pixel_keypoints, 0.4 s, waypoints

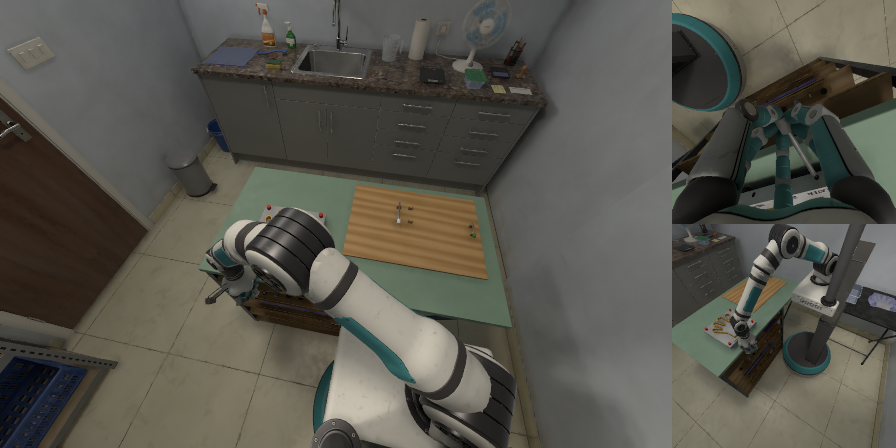R -312 244 865, -2 64 77, 5 -77 64, 18, tips 0 -17 145, 13 -3 145, 11 11 144, -13 14 144, -13 -5 147. Base. Head 12 54. Camera 1699, 0 -58 -81

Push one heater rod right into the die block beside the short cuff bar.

R401576504411604509413595498t500513493i476495485m483498493r517491489l527496482
